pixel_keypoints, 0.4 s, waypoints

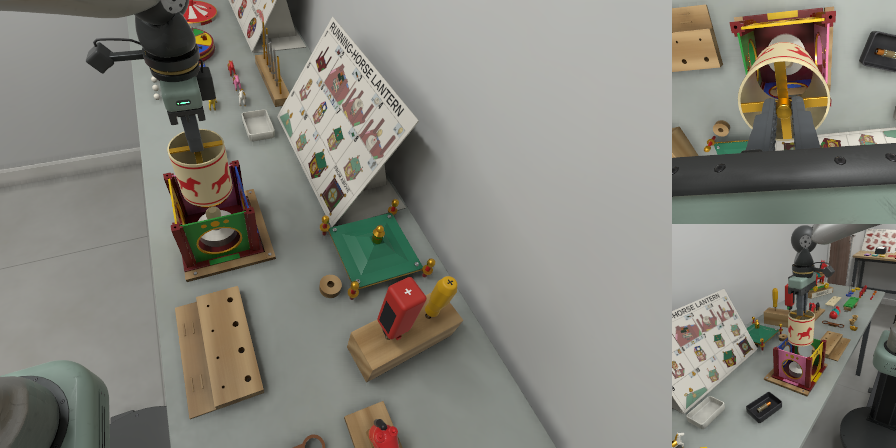R -229 -137 615, -8 61 79, -34 -76 55, 14. Base. Camera 684, 8 -61 -79

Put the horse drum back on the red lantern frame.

R350336610366426602365415587 B500500500
